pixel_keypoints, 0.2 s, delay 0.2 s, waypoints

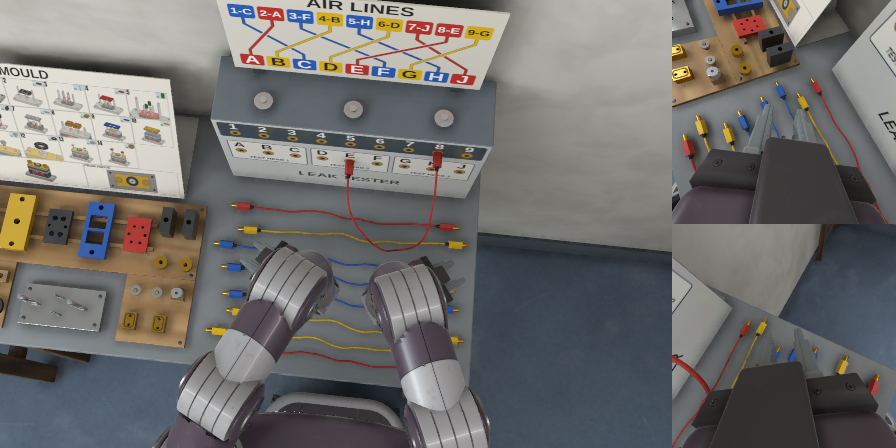R 222 99 1390, 63 -16 76, 50 84 -24, 28. L -159 62 1412, -56 -24 79, 63 -75 22, 30. Base. Camera 1487, 0 -28 -96

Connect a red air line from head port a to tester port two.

R573534546608519538614553537 L444512539413489532403522531 B500499500
